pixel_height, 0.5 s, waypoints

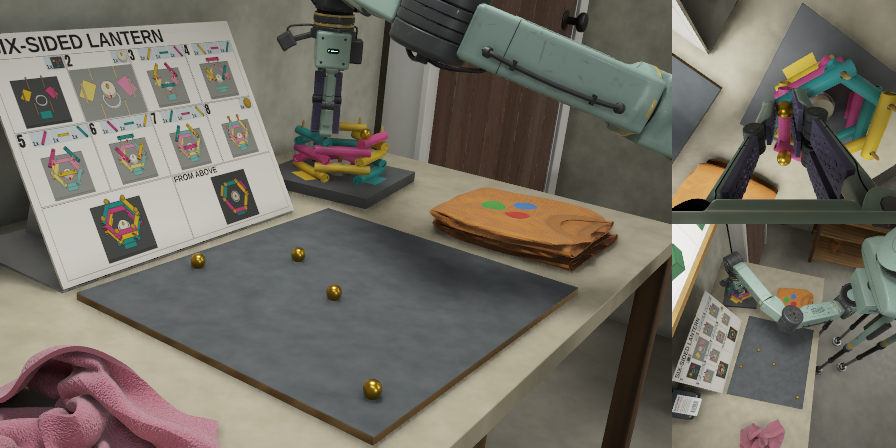R 9 299 1330, 0 100 0, -5 0 100, 15. Base. Camera 415, 3 33 94, 100 -8 0

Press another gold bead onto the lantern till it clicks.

R325123115500500500515
